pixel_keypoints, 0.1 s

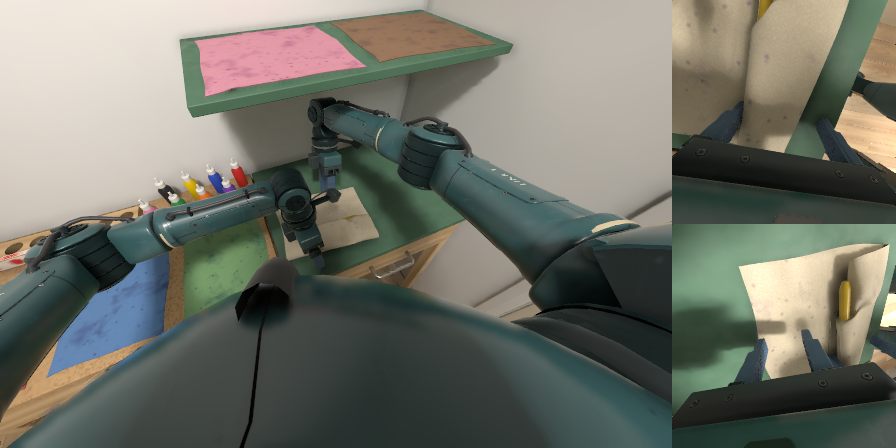R -25 -96 654, 2 81 58, 37 53 -76, 48. L -59 56 567, 10 55 83, 39 75 -54, 98. Base. Head -13 54. Camera 1310, 0 -59 -81

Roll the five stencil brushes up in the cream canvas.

R494390490491446487498458500 L463491499483561497468505499 B500500500
